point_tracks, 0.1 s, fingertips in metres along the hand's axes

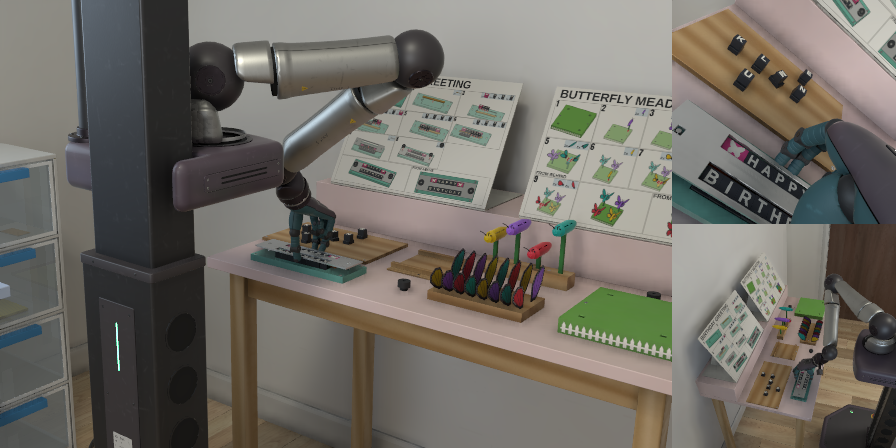R -58 55 1858, -1 96 30, 59 -24 78, 55, tips 15 10 125, 24 81 126, 6 80 126, -10 43 56, -22 42 51. Base. Camera 589, 2 -96 -27
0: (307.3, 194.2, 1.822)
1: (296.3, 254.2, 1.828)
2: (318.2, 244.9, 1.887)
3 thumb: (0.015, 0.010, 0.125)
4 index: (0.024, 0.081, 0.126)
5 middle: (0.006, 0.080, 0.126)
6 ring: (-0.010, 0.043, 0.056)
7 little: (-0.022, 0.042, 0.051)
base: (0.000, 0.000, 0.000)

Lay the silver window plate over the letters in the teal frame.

0: (307.2, 194.5, 1.824)
1: (298.4, 253.5, 1.836)
2: (316.0, 246.1, 1.882)
3 thumb: (0.016, 0.019, 0.124)
4 index: (0.024, 0.076, 0.125)
5 middle: (0.006, 0.076, 0.124)
6 ring: (-0.010, 0.043, 0.055)
